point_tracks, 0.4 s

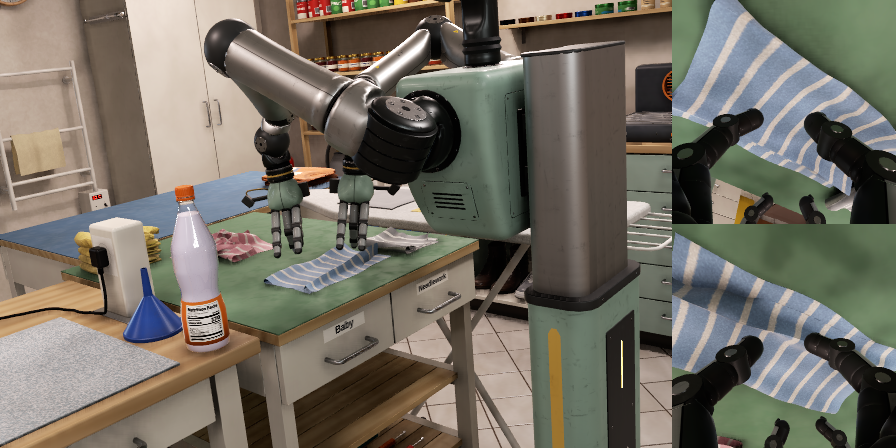R 42 31 1598, -1 97 25, -11 25 -96, 30, tips 0 -25 145, 23 102 129, 0 23 146, -23 103 129. L -86 43 1604, 22 95 22, 11 -25 96, 30, tips 0 25 145, 23 -102 130, 0 -23 147, -23 -103 129. Base. Camera 1347, -10 -97 -24
0: (355.0, 183.6, 1.568)
1: (355.0, 233.8, 1.622)
2: (353.1, 239.9, 1.574)
3: (0.000, -0.025, 0.145)
4: (0.023, 0.102, 0.129)
5: (0.000, 0.023, 0.146)
6: (-0.023, 0.103, 0.129)
10: (283.4, 190.3, 1.578)
11: (298.0, 239.2, 1.628)
12: (294.2, 245.3, 1.580)
13: (0.000, 0.025, 0.145)
14: (0.023, -0.102, 0.130)
15: (0.000, -0.023, 0.147)
16: (-0.023, -0.103, 0.129)
base: (0.000, 0.000, 0.000)

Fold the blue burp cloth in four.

0: (349.3, 187.8, 1.553)
1: (352.8, 237.8, 1.609)
2: (344.8, 244.3, 1.564)
5: (0.000, 0.024, 0.146)
10: (287.9, 189.8, 1.608)
11: (303.9, 238.2, 1.653)
12: (294.8, 244.4, 1.609)
14: (0.023, -0.103, 0.129)
